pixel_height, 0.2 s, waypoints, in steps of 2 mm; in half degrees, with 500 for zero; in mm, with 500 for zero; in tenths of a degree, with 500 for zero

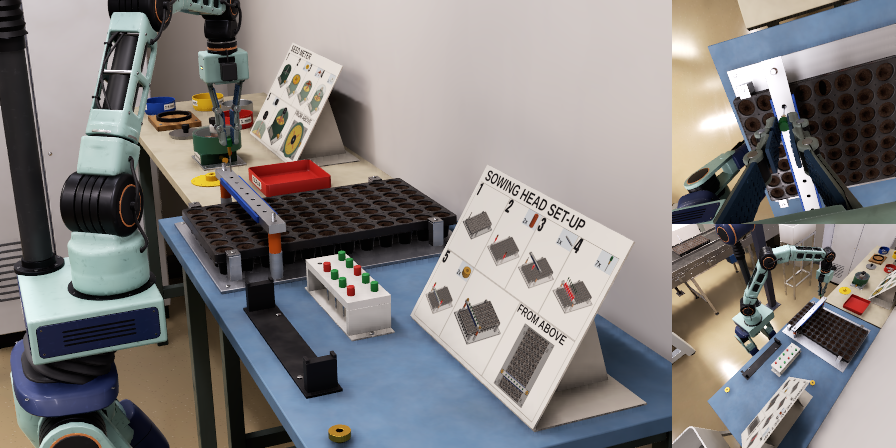R -253 556 2151, 0 100 0, 94 0 35, 13. Base. Camera 1656, -1 34 94, 100 4 0

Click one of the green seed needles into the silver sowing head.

R229147535500500500488 B500500500
